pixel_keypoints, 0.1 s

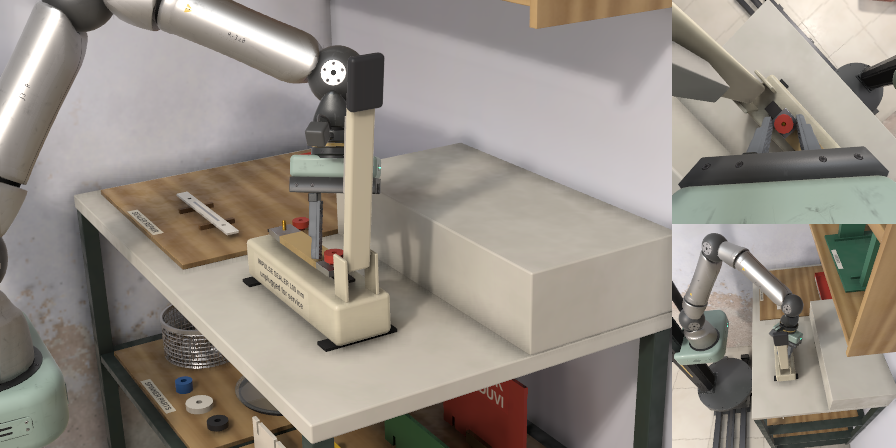R -2 33 1437, -2 100 2, -98 -2 18, 34. Base. Camera 645, -4 -93 -36

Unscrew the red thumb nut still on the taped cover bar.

R511401496515544493481533507
